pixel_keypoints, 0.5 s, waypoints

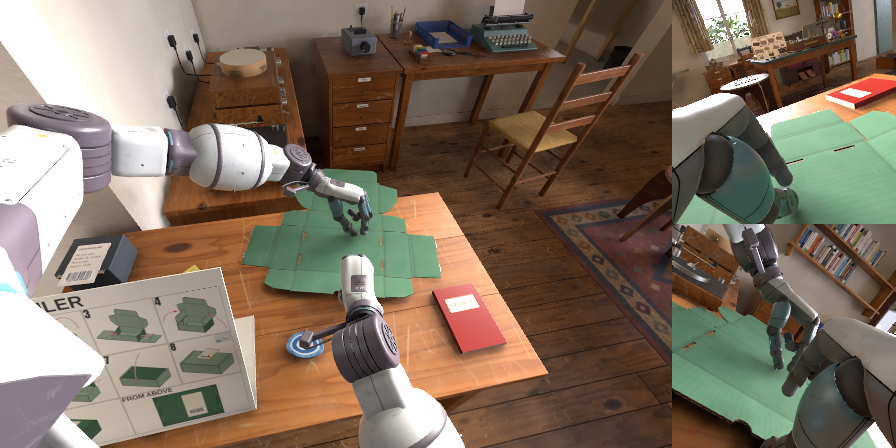R 39 136 707, 3 25 97, 7 -97 25, 33, tips 22 19 153, 22 91 155, 9 54 92. L 61 16 833, 31 85 44, -95 23 22, 0, tips 22 -46 153, 24 -71 155, 8 -55 93. Base. Head 29 49. Camera 1440, 0 -66 -75

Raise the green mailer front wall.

R519554492516577497517548492t500510499i500500500m500501500 L507459514512517515527513509t498526505i500500500m500500500 B500500500 E499499
